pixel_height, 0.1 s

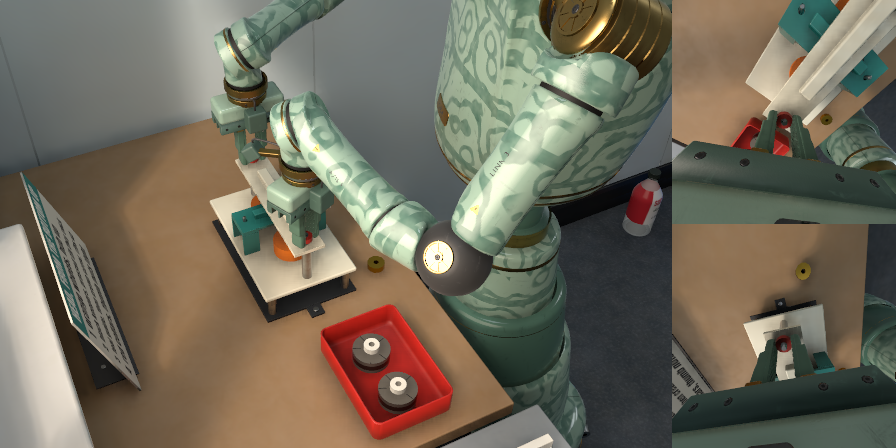R -142 913 1124, 0 100 0, 90 0 43, 21. L -46 909 927, 0 100 0, 64 0 77, 20. Base. Camera 1059, 0 69 72, 100 0 0

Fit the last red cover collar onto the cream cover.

R251155141500500500517 L305237141500500500518
